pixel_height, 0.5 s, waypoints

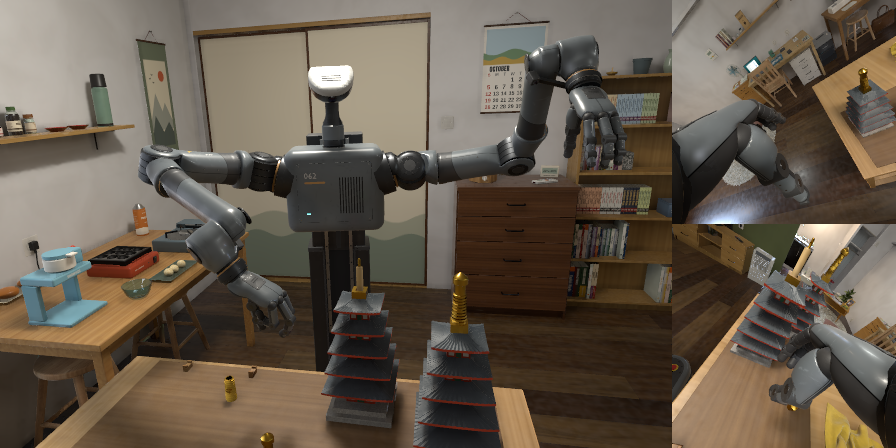R -153 467 862, 6 99 13, 94 -1 -35, 37, tips 17 20 123, 26 74 125, 6 74 124, -13 40 67. L 481 137 892, -1 100 0, 2 0 100, 96, tips 17 13 122, 29 -106 123, 6 -107 125, -18 -107 121. Base. Camera 681, -1 28 96, 100 4 0

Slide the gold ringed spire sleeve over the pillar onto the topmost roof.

R227363100486512508501t500500500i500500500m500500500r500500500 L581155545500500500500 B500500500
